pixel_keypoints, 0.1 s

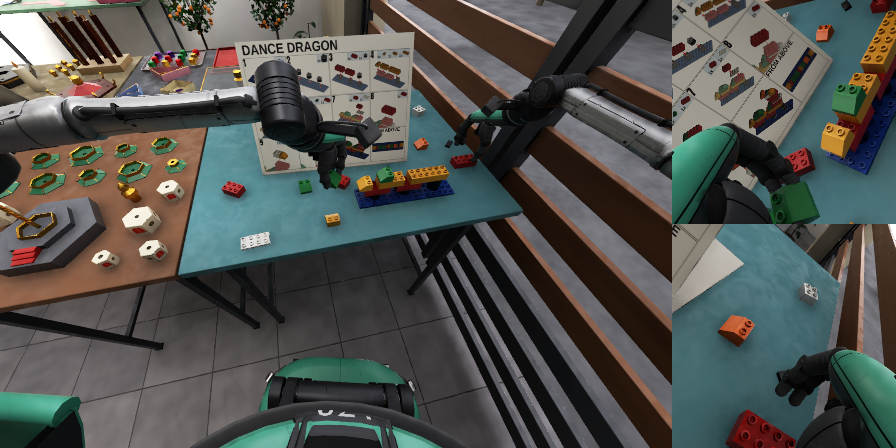R 362 -207 617, 1 57 82, -19 -80 57, 59, tips 15 10 124, 24 84 125, 6 83 125, -10 40 66, -21 40 59. L -10 -100 467, 1 58 82, -36 76 -53, 26, tips 14 -24 124, 24 -65 126, 6 -65 125, -10 -42 56, -22 -42 51. Base. Head 3 44. Camera 1223, -1 -57 -82

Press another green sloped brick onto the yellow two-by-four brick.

R654321500636399504623375496t500500500i500500500m500500500r500500500l500500500 L522330511516422516518408501t504472490i498515495m500513495r500500500l500500500 B500500500
